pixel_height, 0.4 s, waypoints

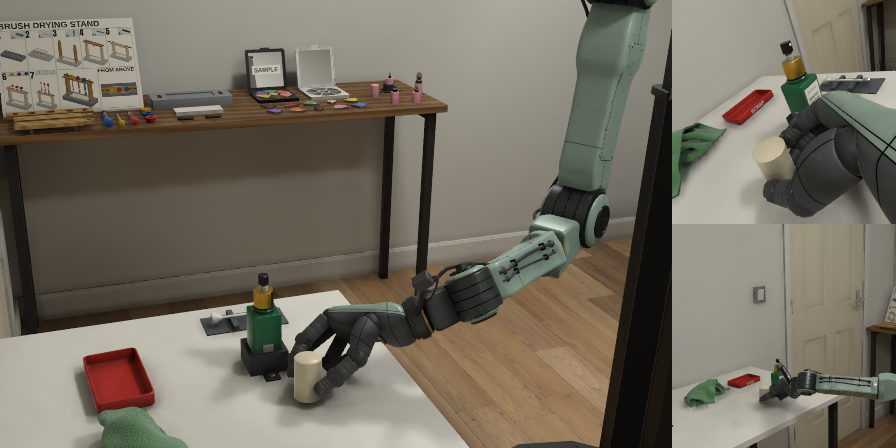R -24 650 1048, -60 56 -57, -69 0 72, 31, tips 21 30 148, 29 81 150, 7 79 149, -14 51 67. Camera 685, 1 37 93, 100 -2 0

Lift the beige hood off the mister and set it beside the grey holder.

R311382026500500500485t504542484i498477492m500480492r500500500
